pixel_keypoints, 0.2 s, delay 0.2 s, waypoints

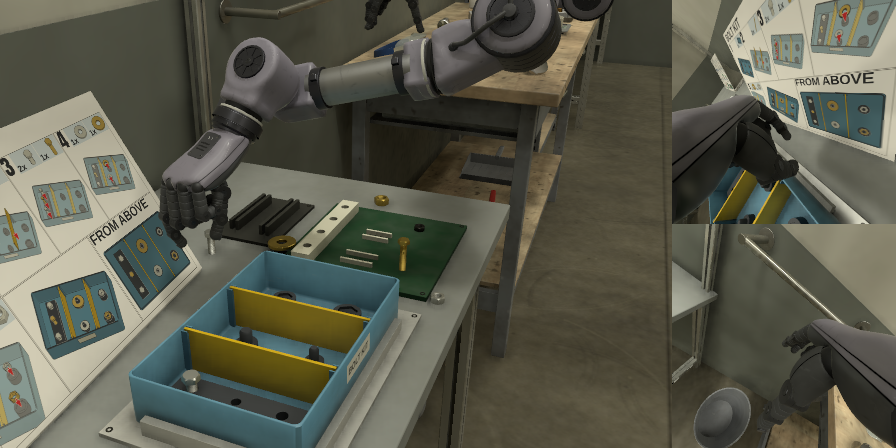R 130 -439 1527, 0 90 44, -92 -17 35, 96, tips 15 -12 123, 26 105 124, 5 106 125, -16 106 122, -40 102 103. L -177 14 893, 3 94 35, 78 -24 58, 18, tips 15 -24 124, 22 -69 125, 5 -43 74, -11 -40 66, -27 -37 59. Base. Camera 513, 0 -90 -44

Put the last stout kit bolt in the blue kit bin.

R559129500582206500533200500 L361345606380462604358470612t500500500i500500500m500500499r500500499l500499499 B500500500
